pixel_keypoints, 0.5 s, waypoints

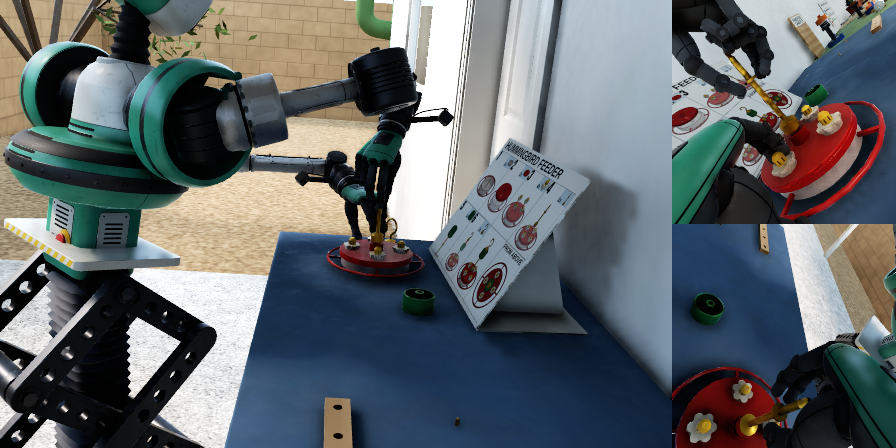R 90 -49 1357, -9 96 25, -44 19 -88, 24, tips 15 27 124, 24 66 125, 7 67 125, -10 40 66, -21 39 59. L 69 31 1462, 19 96 -18, -44 25 86, 63, tips 15 -11 124, 24 -89 125, 7 -89 125, -10 -43 56, -22 -42 50. Base. Camera 463, 7 -96 -27

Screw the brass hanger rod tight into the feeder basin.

R551372501548459497541463505t500505500i500496500m500495500r500500500l500500500 L520446501523530497538519506t501491500i498508500m501509499r500500500l501501501 B500500500
